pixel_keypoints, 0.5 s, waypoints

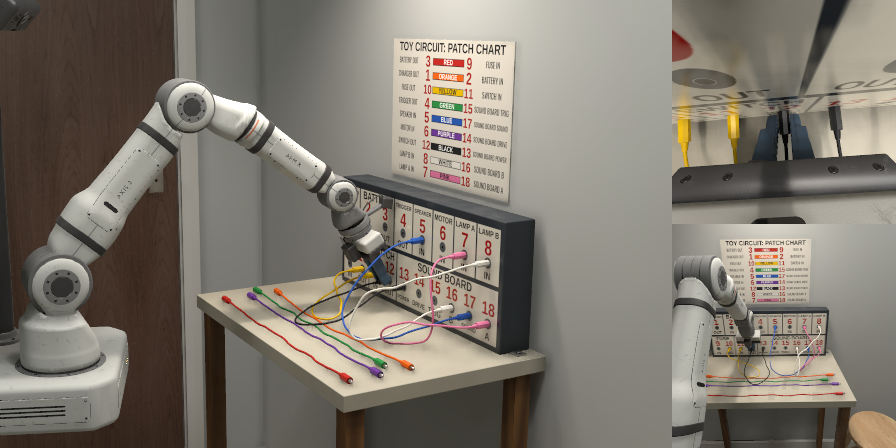R 100 116 2074, 44 80 40, 47 18 -86, 13. Base. Camera 592, 1 -98 -20

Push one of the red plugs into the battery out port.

R518502495535565498546571495
